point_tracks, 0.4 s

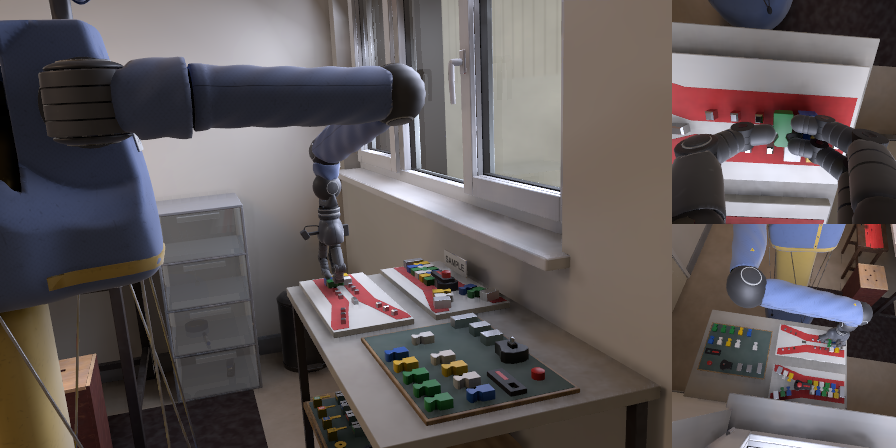R -3 155 1635, 8 97 22, -25 -19 95, 16, tips 0 -22 159, 15 17 160, -15 16 160. Camera 537, -7 -97 -21
0: (330.3, 237.1, 1.609)
1: (335.4, 280.6, 1.619)
2: (332.2, 277.0, 1.652)
3: (0.000, -0.022, 0.159)
4: (0.015, 0.017, 0.160)
5: (-0.015, 0.016, 0.160)

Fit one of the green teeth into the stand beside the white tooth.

0: (330.3, 237.4, 1.610)
1: (335.5, 280.9, 1.619)
2: (332.3, 277.3, 1.653)
3: (0.000, -0.023, 0.159)
4: (0.015, 0.018, 0.160)
5: (-0.015, 0.017, 0.160)
